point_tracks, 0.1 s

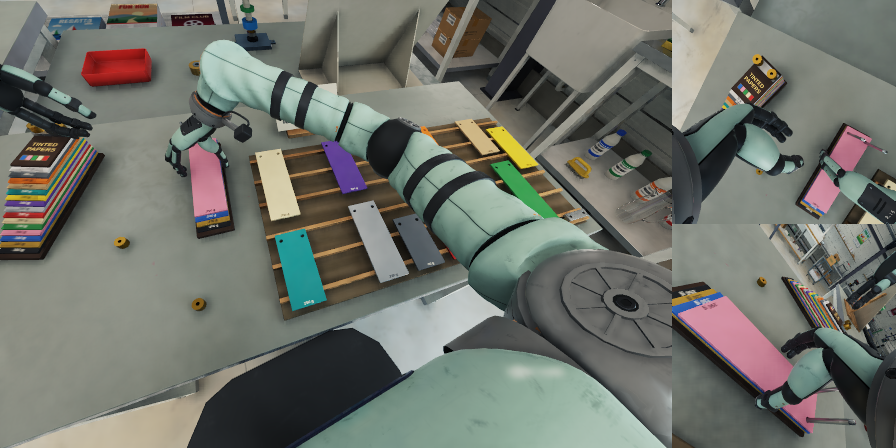R -274 -118 498, -11 47 87, -94 24 -25, 68, tips 13 -1 104, 18 79 105, 4 80 106. L -391 -160 371, 64 26 72, 76 -30 -58, 30, tips 13 -18 104, 20 -60 106, 5 -61 105. Base. Head -26 49. Camera 425, 9 -50 -86
0: (175.6, 116.1, 0.393)
1: (225.1, 162.2, 0.509)
2: (179.2, 169.8, 0.487)
3: (0.013, -0.001, 0.104)
4: (0.018, 0.079, 0.105)
5: (0.004, 0.080, 0.106)
10: (-60.7, 62.1, 0.285)
11: (84.1, 110.4, 0.357)
12: (79.1, 128.0, 0.386)
13: (0.013, -0.018, 0.104)
14: (0.020, -0.060, 0.106)
15: (0.005, -0.061, 0.105)
base: (0.000, 0.000, 0.000)
head: (-0.449, 0.852)

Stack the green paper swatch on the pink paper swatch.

0: (173.8, 111.6, 0.386)
1: (224.6, 159.4, 0.502)
2: (177.6, 167.0, 0.480)
4: (0.018, 0.080, 0.105)
10: (-60.7, 62.0, 0.285)
11: (84.1, 110.3, 0.357)
12: (79.1, 128.0, 0.386)
13: (0.013, -0.017, 0.105)
14: (0.020, -0.061, 0.106)
